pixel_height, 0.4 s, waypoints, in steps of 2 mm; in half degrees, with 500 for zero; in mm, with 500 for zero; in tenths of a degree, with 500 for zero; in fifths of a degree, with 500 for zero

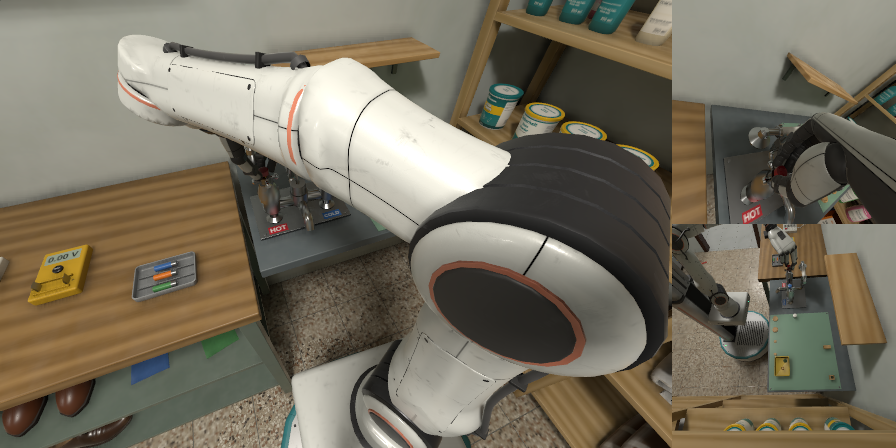R -169 381 504, 4 100 8, 40 -9 91, 13, tips 21 49 177, 33 82 178, 8 84 178, -15 61 79, -31 59 72. Base. Head -17 49. Camera 1416, 0 75 66, 100 0 0

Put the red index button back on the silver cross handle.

R261169516500500500487t502523493i498490496m500489495r500500500l501500501 B500500500
